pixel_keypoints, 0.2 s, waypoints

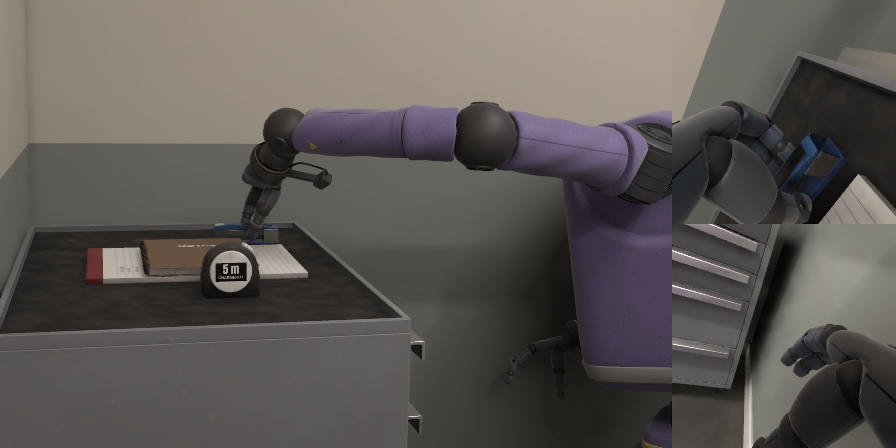R 387 313 1914, -30 94 -16, -95 -27 18, 83, tips 17 -11 104, 26 92 107, 7 92 107. L -134 4 1576, -37 91 20, 14 27 -95, 28, tips 17 -17 105, 26 -61 107, 7 -61 107. Camera 1259, 2 -99 -16

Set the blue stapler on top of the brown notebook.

R713650500 L442399500417507502415497498t499499500i500505500m500505500
